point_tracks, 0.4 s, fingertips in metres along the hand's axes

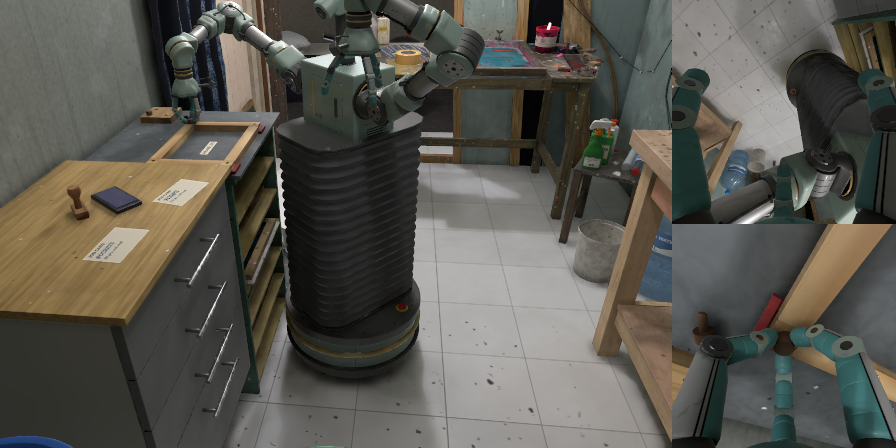R -515 -369 1913, 1 86 50, -12 50 -86, 15, tips 0 -15 145, 14 8 145, -14 8 145. L 55 -323 1313, 2 86 50, -99 -6 15, 142, tips 0 82 147, 71 -41 147, -71 -41 147. Base. Camera 1599, -2 -86 -51
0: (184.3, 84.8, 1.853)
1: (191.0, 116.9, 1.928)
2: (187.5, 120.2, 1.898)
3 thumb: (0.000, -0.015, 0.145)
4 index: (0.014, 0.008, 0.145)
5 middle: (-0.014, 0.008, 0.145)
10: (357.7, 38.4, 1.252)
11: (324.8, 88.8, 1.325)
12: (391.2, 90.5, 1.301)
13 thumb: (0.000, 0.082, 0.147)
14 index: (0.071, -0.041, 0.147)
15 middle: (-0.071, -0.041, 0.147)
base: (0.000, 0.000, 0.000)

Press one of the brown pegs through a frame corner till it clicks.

0: (184.7, 86.5, 1.856)
1: (190.8, 119.2, 1.925)
2: (188.8, 121.1, 1.908)
3 thumb: (0.000, 0.004, 0.134)
4 index: (-0.011, -0.006, 0.128)
5 middle: (0.010, -0.007, 0.128)
10: (357.3, 38.4, 1.252)
11: (324.4, 88.9, 1.324)
12: (390.9, 90.6, 1.301)
